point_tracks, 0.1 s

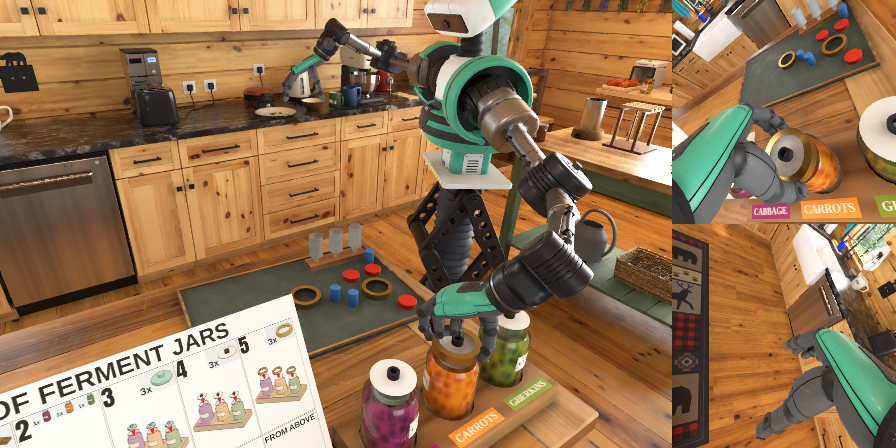R -102 -407 1393, -1 89 46, -100 -3 4, 96, tips 15 -12 123, 21 106 124, 4 106 125, -13 107 122, -28 104 102. L 187 183 669, -1 89 46, 75 31 -58, 69, tips 17 -5 124, 25 -89 125, 6 -89 125, -10 -42 57, -22 -42 51. Base. Camera 1547, 1 -89 -46
0: (302.2, 56.9, 1.338)
1: (321.2, 96.8, 1.391)
2: (285.3, 96.3, 1.395)
3: (0.015, -0.012, 0.123)
4: (0.021, 0.106, 0.124)
5: (0.004, 0.106, 0.125)
6: (-0.013, 0.107, 0.122)
7: (-0.028, 0.104, 0.102)
10: (467.5, 277.0, 0.614)
11: (483.4, 355.7, 0.643)
12: (430.4, 328.6, 0.695)
13: (0.017, -0.005, 0.124)
14: (0.025, -0.089, 0.125)
15: (0.006, -0.089, 0.125)
16: (-0.010, -0.042, 0.057)
17: (-0.022, -0.042, 0.051)
base: (0.000, 0.000, 0.000)

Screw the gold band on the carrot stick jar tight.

0: (302.2, 56.8, 1.337)
1: (321.2, 96.8, 1.390)
2: (285.3, 96.2, 1.395)
10: (467.1, 277.2, 0.613)
11: (485.2, 354.5, 0.644)
12: (428.2, 329.8, 0.692)
13: (0.017, -0.003, 0.124)
14: (0.025, -0.091, 0.125)
15: (0.006, -0.091, 0.125)
16: (-0.010, -0.042, 0.056)
17: (-0.022, -0.042, 0.052)
